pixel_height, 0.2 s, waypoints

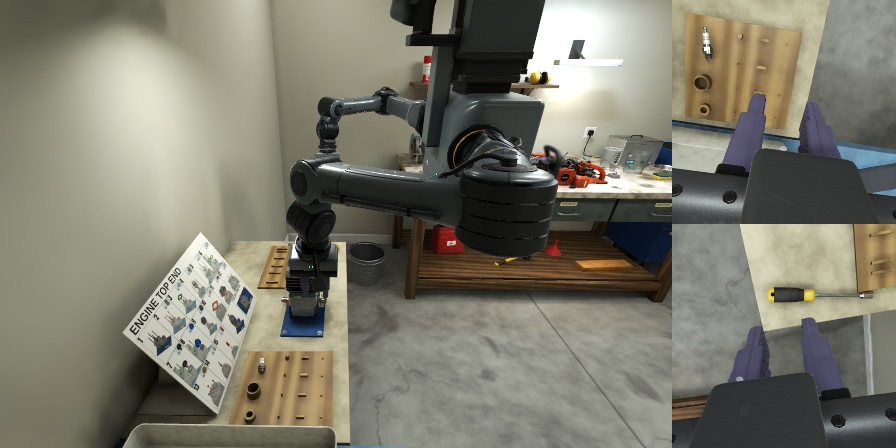R -31 470 1238, 0 97 -26, -100 1 2, 30. L -42 469 587, 0 97 26, 100 0 -2, 31. Base. Camera 772, 0 46 89, 100 0 0

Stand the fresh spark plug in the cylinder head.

R327184302500500500500 L315289303500500500500 B501484499
